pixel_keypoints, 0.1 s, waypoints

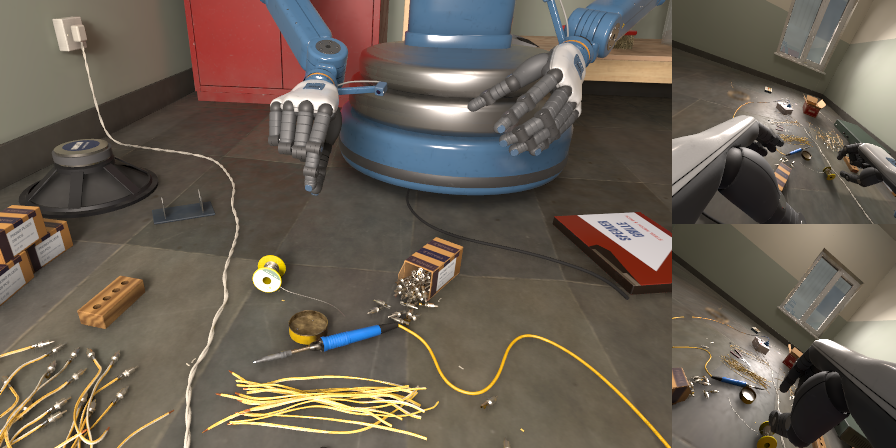R -37 -72 805, -10 99 -4, -13 -5 -99, 19, tips 21 38 176, 22 95 178, 9 62 106, -14 57 94, -30 56 84. L 271 -190 844, -82 52 24, -4 -47 88, 136, tips 21 15 175, 30 -148 177, 6 -149 178, -18 -150 173, -40 -147 146. Camera 480, 1 -89 -46

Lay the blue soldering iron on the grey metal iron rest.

R500351443487462454489461445t500498500i500502500m500500500r500500501l500500500 L715277500639321500668356500
